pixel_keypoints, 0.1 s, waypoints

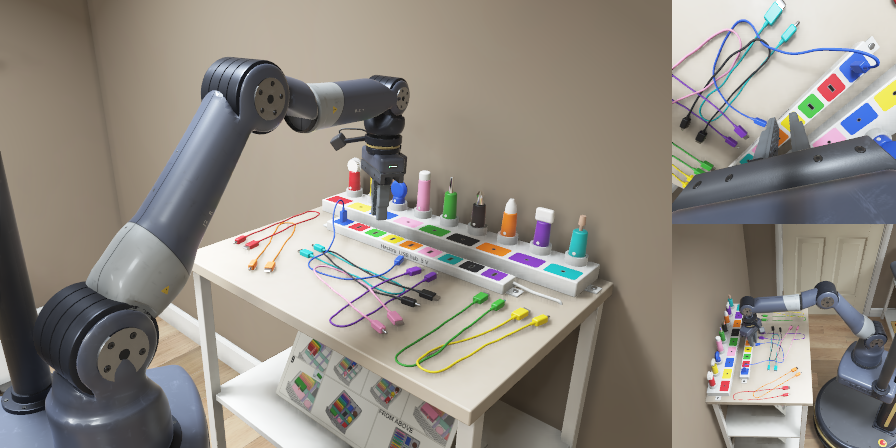R 84 -25 1118, -3 93 36, -28 -36 89, 18. Base. Camera 481, 0 -93 -37

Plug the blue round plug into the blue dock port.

R539398471552490482542480480 B500499500
